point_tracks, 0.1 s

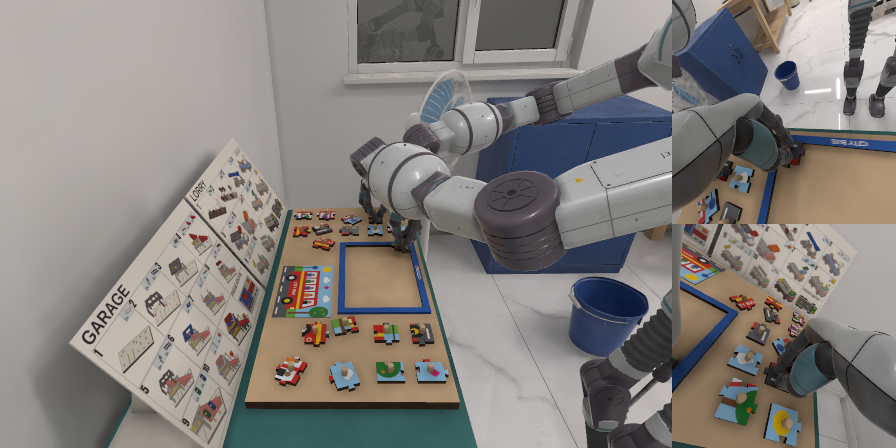R 125 -37 1266, 0 86 51, -99 -7 12, 0, tips 22 46 153, 33 65 155, 9 68 154. L 179 39 1107, -8 92 39, -85 14 -51, 0, tips 22 -48 153, 34 -70 155, 9 -66 154. Base. Camera 1451, -3 -87 -50
0: (377.2, 175.5, 1.205)
1: (378.5, 211.3, 1.265)
2: (372.0, 210.9, 1.267)
3: (0.022, 0.046, 0.153)
4: (0.033, 0.065, 0.155)
5: (0.009, 0.068, 0.154)
10: (407.3, 195.6, 1.060)
11: (398.1, 238.0, 1.101)
12: (403.7, 236.8, 1.112)
13: (0.022, -0.048, 0.153)
14: (0.034, -0.070, 0.155)
15: (0.009, -0.066, 0.154)
base: (0.000, 0.000, 0.000)

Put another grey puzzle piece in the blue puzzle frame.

3: (0.022, 0.051, 0.152)
4: (0.033, 0.063, 0.154)
5: (0.009, 0.066, 0.153)
10: (407.9, 195.8, 1.063)
11: (398.6, 238.1, 1.104)
12: (404.3, 236.9, 1.114)
13: (0.022, -0.054, 0.151)
14: (0.033, -0.067, 0.154)
15: (0.009, -0.065, 0.153)
